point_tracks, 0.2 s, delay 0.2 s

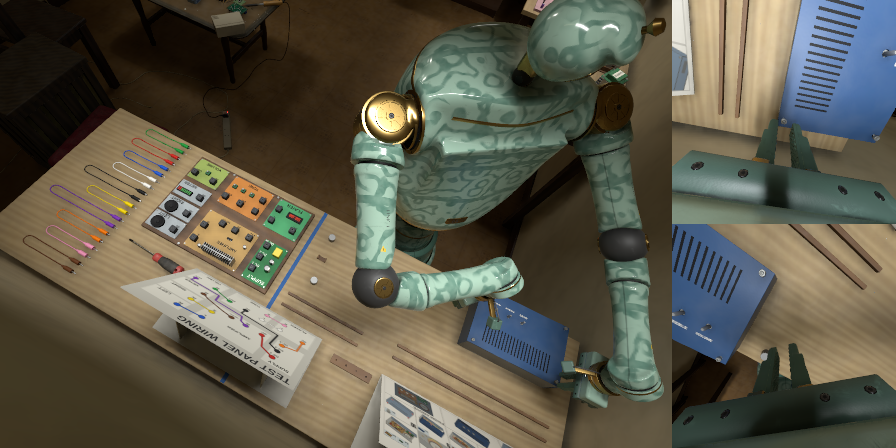R 335 207 956, -10 44 89, -94 26 -23, 15. L 578 397 899, -10 44 89, 47 -77 43, 18. Base. Camera 1034, 10 -44 -89
0: (480.3, 287.6, 0.849)
1: (464.9, 297.8, 0.961)
2: (453.8, 301.8, 0.952)
10: (600.1, 377.7, 0.792)
11: (565.2, 373.1, 0.907)
12: (562.3, 387.4, 0.891)
base: (0.000, 0.000, 0.000)

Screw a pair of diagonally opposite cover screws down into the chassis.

0: (500.0, 280.1, 0.865)
1: (480.2, 287.9, 0.979)
2: (475.1, 298.0, 0.965)
10: (599.2, 377.3, 0.794)
11: (561.6, 372.1, 0.909)
12: (564.8, 388.3, 0.892)
